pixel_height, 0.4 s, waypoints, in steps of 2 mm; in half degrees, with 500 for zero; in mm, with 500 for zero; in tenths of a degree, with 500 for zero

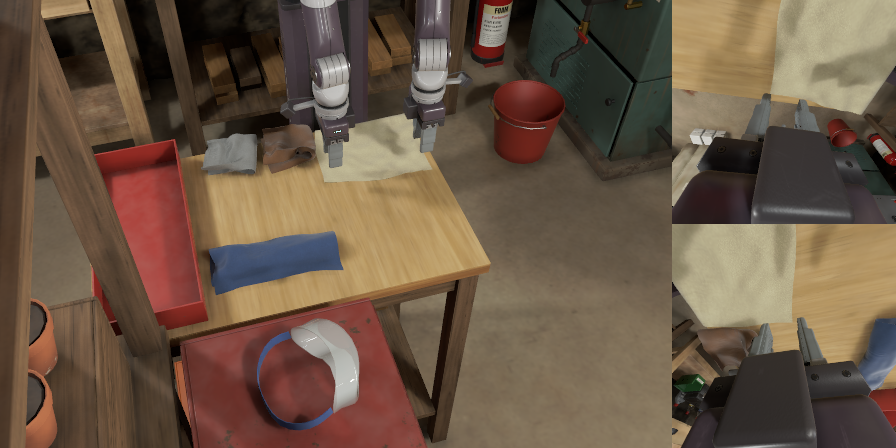R -34 1001 1122, -1 100 4, 25 4 -97, 37. L 163 1000 1163, -1 100 3, -24 -3 97, 37. Base. Camera 1874, -2 74 68, 100 3 0

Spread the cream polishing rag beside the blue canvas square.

R328165406497500499500 L415157406497500499500 B500500500
